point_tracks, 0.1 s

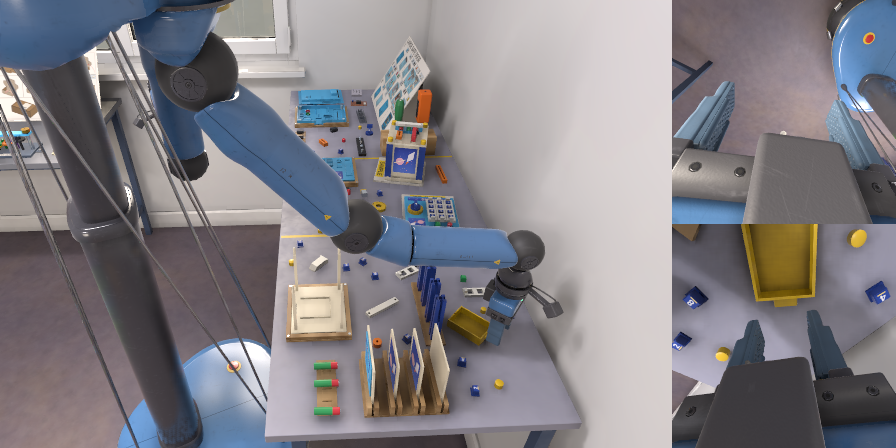R 348 227 1035, 0 80 60, 60 -48 64, 45. L -498 -217 1515, 0 80 60, 42 55 -73, 94. Base. Camera 846, 0 -80 -60
0: (510.1, 288.9, 0.962)
1: (491.8, 338.8, 1.014)
2: (503.7, 319.9, 1.055)
10: (168.1, 118.1, 1.443)
11: (179.4, 162.0, 1.474)
12: (173.0, 145.8, 1.556)
base: (0.000, 0.000, 0.000)

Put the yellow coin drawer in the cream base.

0: (499.8, 273.9, 0.966)
1: (477.9, 328.3, 1.008)
2: (498.1, 302.5, 1.067)
10: (168.1, 118.2, 1.443)
11: (179.4, 162.1, 1.474)
12: (173.0, 145.9, 1.557)
